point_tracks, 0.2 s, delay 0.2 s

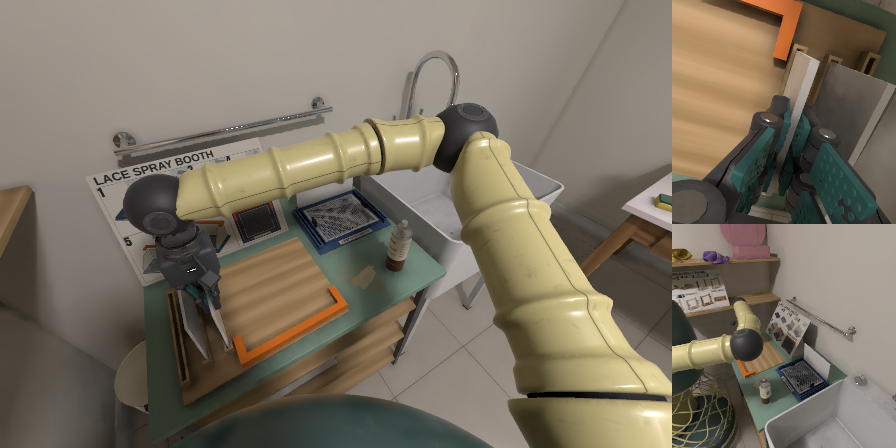R -254 146 519, -4 75 66, -85 32 -42, 4. Base. Camera 599, 0 -73 -68
0: (188.1, 256.3, 0.439)
1: (214.3, 293.4, 0.524)
2: (201.6, 298.7, 0.514)
base: (0.000, 0.000, 0.000)

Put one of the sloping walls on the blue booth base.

0: (184.3, 249.7, 0.427)
1: (210.7, 289.1, 0.511)
2: (199.8, 293.5, 0.503)
